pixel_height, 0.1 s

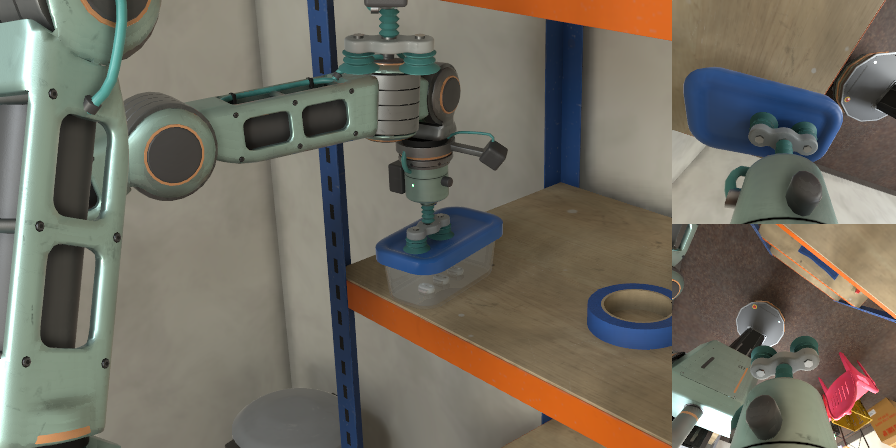R 28 222 830, -4 100 6, 99 5 -10, 40. L 78 538 1193, 0 100 0, -67 0 -74, 0. Camera 606, -3 39 92, 100 7 0

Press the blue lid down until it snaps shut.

R388067384 L428241067500500500500
